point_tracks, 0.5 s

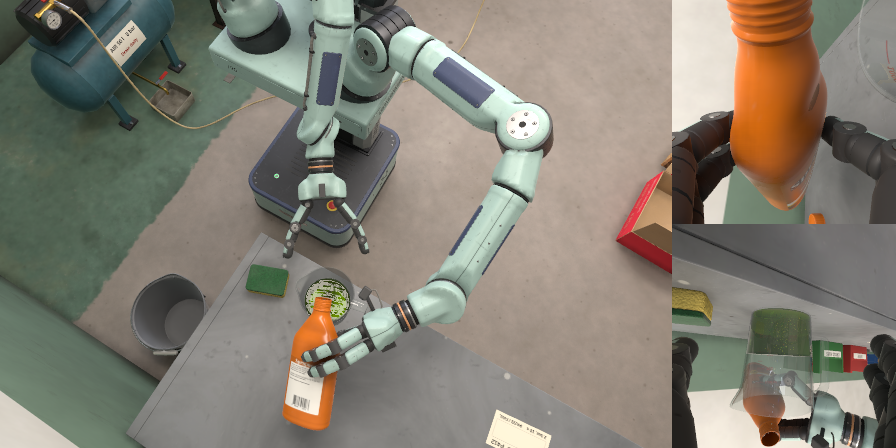R -23 56 1118, 7 99 10, 100 -7 2, 152, tips 0 -92 177, 15 90 178, -15 90 178. L -37 264 934, -90 43 4, 5 3 100, 58, tips 0 43 176, 15 -34 177, -15 -40 177. Camera 1139, 0 -35 -94
0: (321.7, 196.2, 1.106)
1: (289.0, 249.0, 1.116)
2: (361.2, 244.0, 1.119)
3: (0.000, -0.092, 0.177)
4: (0.015, 0.090, 0.178)
5: (-0.015, 0.090, 0.178)
10: (370.7, 330.4, 0.929)
11: (317.9, 351.1, 0.973)
12: (314.2, 361.1, 0.895)
13: (0.000, 0.043, 0.176)
14: (0.015, -0.034, 0.177)
15: (-0.015, -0.040, 0.177)

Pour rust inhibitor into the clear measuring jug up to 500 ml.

0: (321.6, 196.1, 1.106)
1: (288.9, 249.0, 1.116)
2: (361.2, 244.0, 1.119)
10: (371.0, 329.4, 0.924)
11: (318.8, 347.1, 0.972)
12: (314.8, 359.9, 0.910)
13: (0.000, 0.016, 0.170)
14: (0.015, -0.017, 0.173)
15: (-0.015, -0.023, 0.174)
